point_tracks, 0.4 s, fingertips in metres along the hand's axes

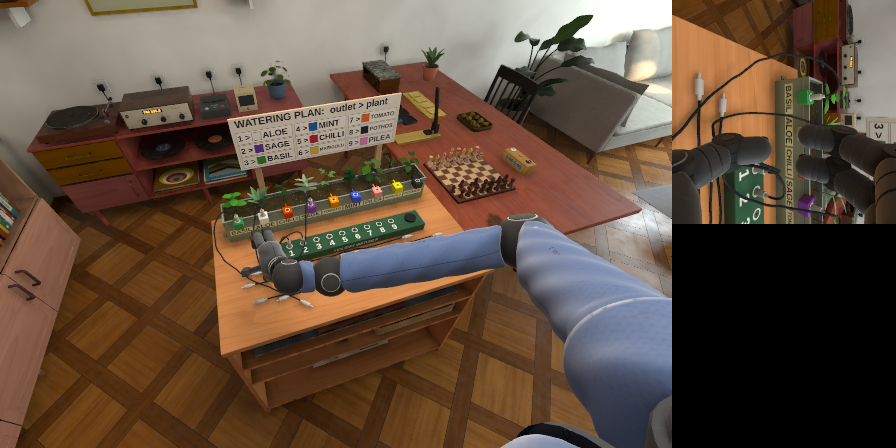R -228 82 923, -46 -15 87, -11 -97 -22, 22, tips 0 -23 159, 15 22 160, -15 22 160. Base. Camera 920, 0 -69 -73
0: (270.7, 260.0, 0.819)
1: (260.8, 256.6, 0.928)
2: (258.4, 243.3, 0.919)
3 thumb: (0.000, -0.023, 0.159)
4 index: (0.015, 0.022, 0.160)
5 middle: (-0.015, 0.022, 0.160)
base: (0.000, 0.000, 0.000)

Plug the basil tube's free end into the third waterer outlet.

0: (270.9, 259.7, 0.818)
1: (265.8, 253.3, 0.933)
2: (253.9, 246.8, 0.913)
4 index: (0.015, 0.023, 0.160)
